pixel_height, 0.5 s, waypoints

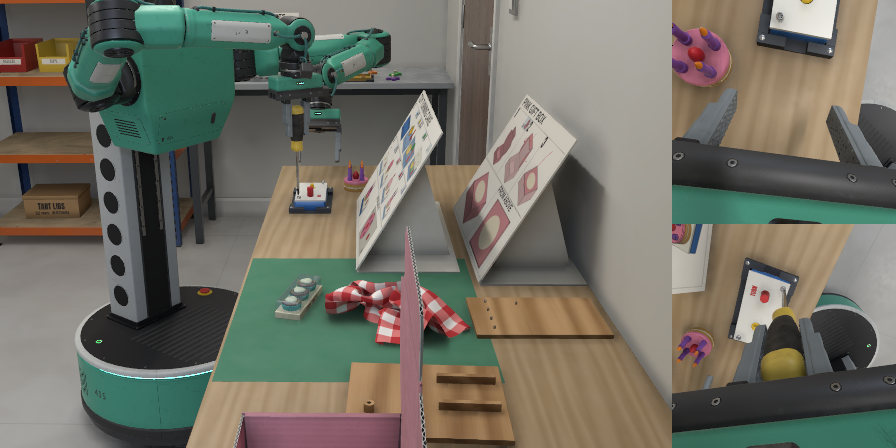R -91 394 1729, 0 100 -1, -88 0 -47, 29. L -51 513 1946, -2 87 -50, -100 0 3, 86. Base. Camera 582, 0 34 94, 100 1 0

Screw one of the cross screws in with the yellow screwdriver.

R297129189501382501472 L317156069 B500500500
